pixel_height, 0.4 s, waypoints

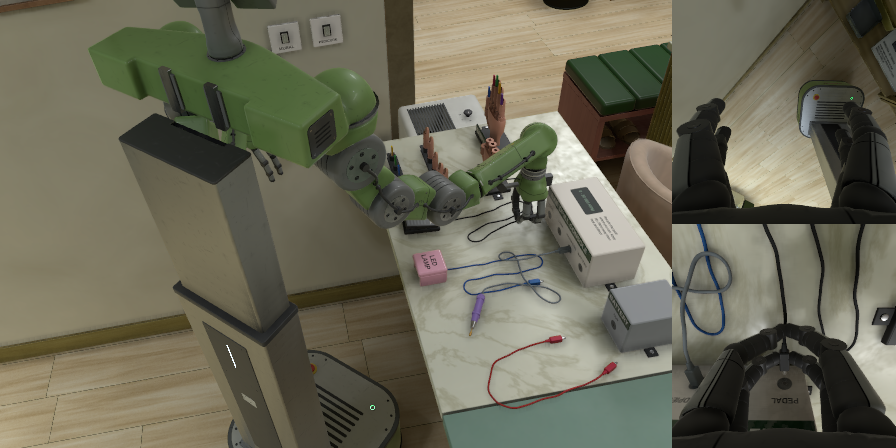R 376 1176 1175, -1 100 -1, -17 0 99, 0, tips 18 -3 147, 18 7 148, -18 11 146, -18 -11 146. L -358 1125 1421, 0 100 0, 80 0 -60, 126, tips 18 74 147, 18 -74 147, -18 -74 147, -18 74 147. Base. Camera 1227, -8 70 71, 99 11 0

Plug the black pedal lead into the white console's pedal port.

R526216050500500500500t500530479i500457466m500460472r500540472 L256165102500500500500 B500500500
